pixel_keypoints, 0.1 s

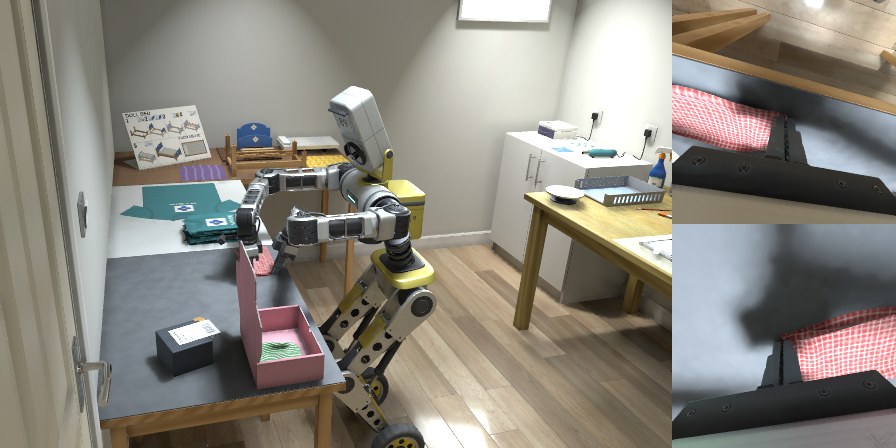R -288 167 2058, 1 90 43, -31 -40 86, 2. L -207 158 2085, -41 87 26, 31 40 -86, 2. Base. Camera 955, 4 -93 -38

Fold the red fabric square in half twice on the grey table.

R412519498415568499414565495 L452517498441566495438559499 B500500500
